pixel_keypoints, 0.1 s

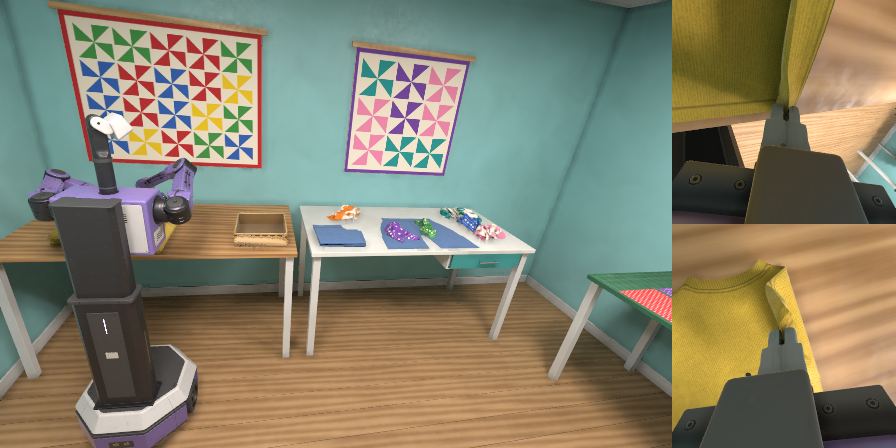R -1009 -78 1909, 11 64 76, 98 -17 0, 3. L -930 101 1665, 39 83 41, 90 -43 3, 4. Base. Camera 881, 9 -91 -39

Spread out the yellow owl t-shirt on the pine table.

R313461498321482499327480498 L301501500319528499316529499 B500500500
